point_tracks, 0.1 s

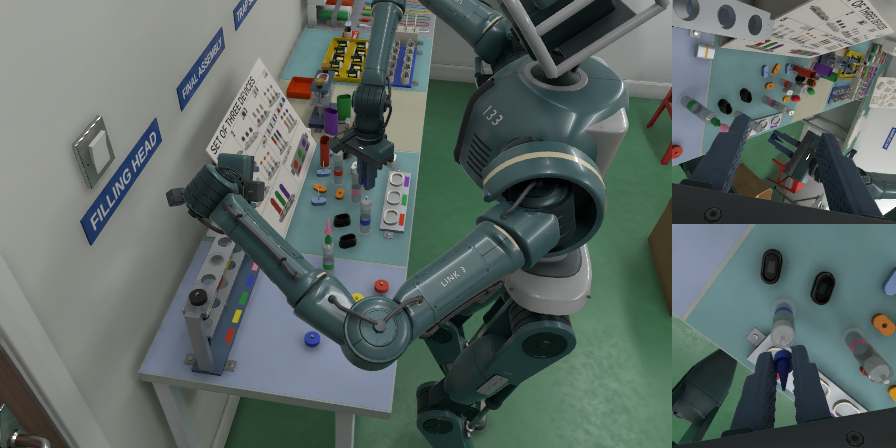R 70 -98 1318, 1 73 69, -71 -48 52, 14. L -151 -65 1020, 12 -10 99, 9 -99 -11, 54. Base. Camera 991, 0 -73 -69
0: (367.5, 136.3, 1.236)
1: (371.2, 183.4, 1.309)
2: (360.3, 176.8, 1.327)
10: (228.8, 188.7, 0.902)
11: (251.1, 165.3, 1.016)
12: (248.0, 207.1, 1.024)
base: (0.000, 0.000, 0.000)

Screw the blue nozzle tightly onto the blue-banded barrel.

0: (367.6, 136.2, 1.236)
1: (370.5, 182.9, 1.310)
2: (361.1, 177.2, 1.325)
10: (247.3, 198.9, 0.911)
11: (260.0, 165.1, 1.019)
12: (274.5, 204.3, 1.033)
